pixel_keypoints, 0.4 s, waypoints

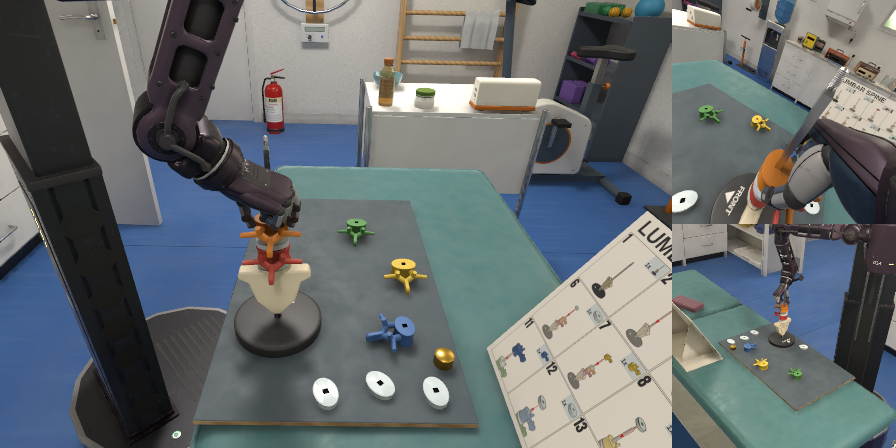R -90 -4 593, -4 64 76, 100 -2 7, 29, tips 13 11 105, 12 65 105, 6 38 52, -9 36 47, -18 35 43. Base. Camera 525, 2 -85 -53

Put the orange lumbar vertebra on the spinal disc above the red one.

R428410512418505509455504510t500498500i500502500m500500500r500500500l500500500
